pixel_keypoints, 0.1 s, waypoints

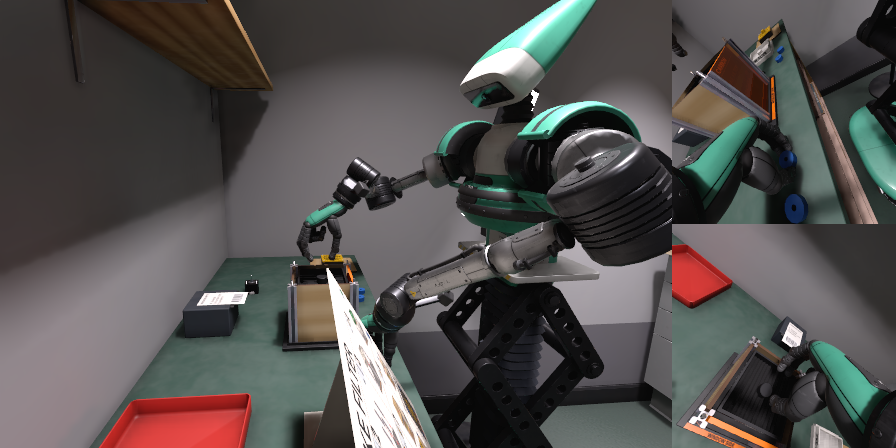R -36 76 862, 1 98 21, -100 2 -7, 36, tips 15 21 124, 24 72 125, 7 73 125, -10 40 66, -21 39 60. L 92 288 743, 0 98 21, 33 19 -92, 19, tips 14 -29 124, 24 -63 125, 6 -63 125, -10 -43 56, -22 -42 51. Base. Camera 450, 0 -98 -21

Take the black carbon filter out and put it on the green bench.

R483499511498570511472571510t500500500i500500500m500500500l500500500 L544624501546709509541699492t502485496i498509497m500504498r500500500l501501501 B500500500
